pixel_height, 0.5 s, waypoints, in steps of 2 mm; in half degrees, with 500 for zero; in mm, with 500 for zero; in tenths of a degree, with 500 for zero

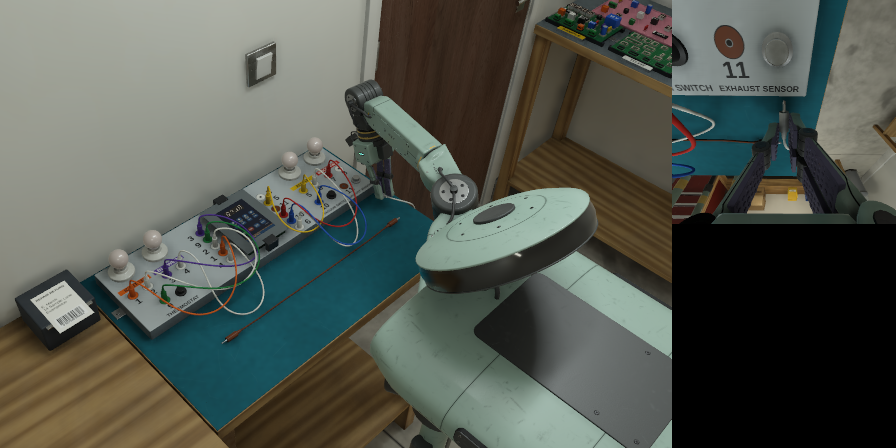R 168 1204 1342, 24 94 -25, 70 0 71, 12. Base. Camera 2112, 3 70 71, 100 -5 0

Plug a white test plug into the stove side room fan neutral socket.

R381189454500500500498 B500500500
